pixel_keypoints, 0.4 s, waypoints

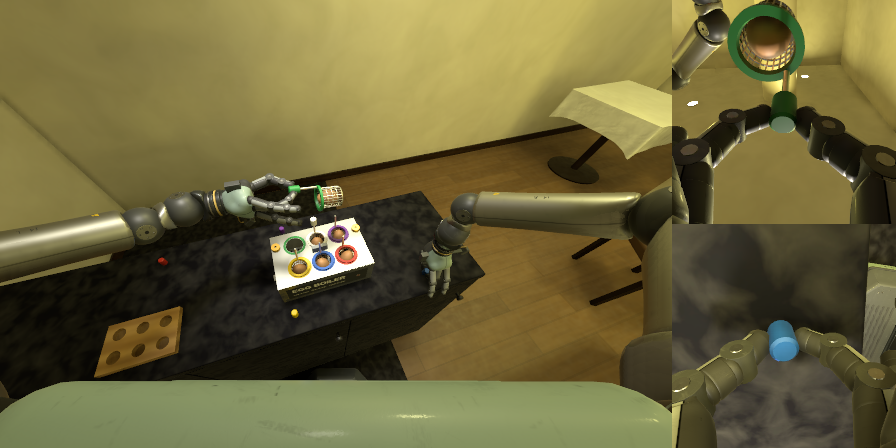R 311 162 770, 2 62 79, 22 77 -60, 13, tips 0 -17 144, 23 78 145, 0 14 147, -23 78 145. L -113 -82 542, 96 -21 20, -28 -82 50, 11, tips 0 15 144, 23 -83 143, 0 -14 145, -23 -77 146. Base. Head 0 52. Camera 1613, 0 -62 -79

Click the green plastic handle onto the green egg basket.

R601542500588565495590572505t500511496i500501500m500482492r500500500 L403464543452451543453451536t500469481i500500500m500546464r500500500 B500500500 E500500
